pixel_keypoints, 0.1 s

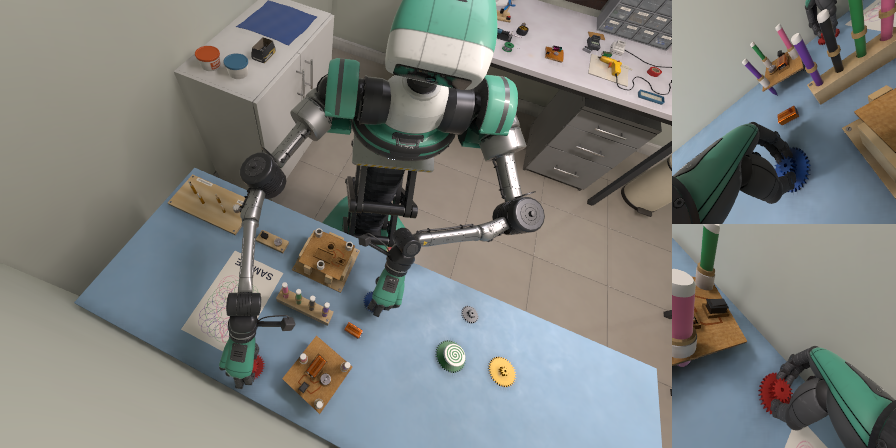R -217 361 792, -7 49 87, -17 85 -49, 27, tips 15 27 124, 24 69 125, 6 69 125, -10 40 62, -21 39 56. L 116 220 896, -7 48 87, 31 -82 47, 18, tips 16 -32 123, 24 -65 125, 6 -65 124, -10 -40 62, -21 -40 56. Base. Camera 1721, 7 -48 -87

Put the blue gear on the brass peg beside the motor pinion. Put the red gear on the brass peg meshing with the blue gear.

R406701500417699496413719505t501519495i499490497m500490497r500500497l500500499 L547593500539606496538617504t501482494i498510497m500510497r500500497l500500499 B500500500
